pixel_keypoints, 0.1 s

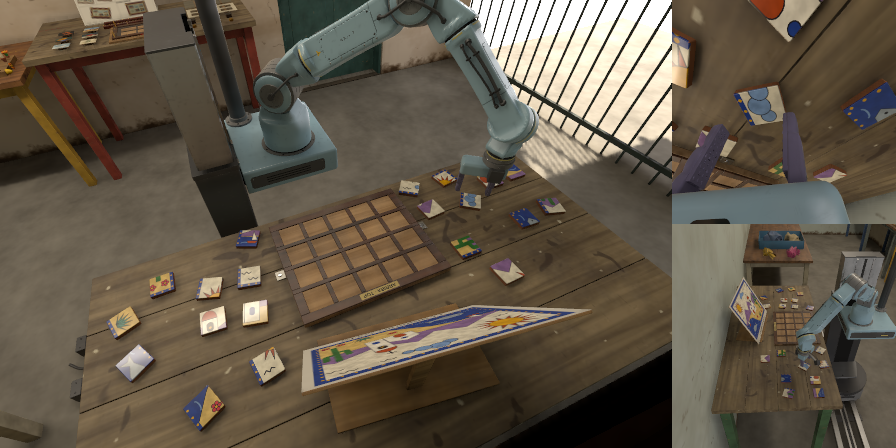R 385 -87 865, 3 67 74, 96 19 -21, 62. Base. Camera 656, -4 -66 -75

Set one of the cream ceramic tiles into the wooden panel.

R662400512630452510664460511
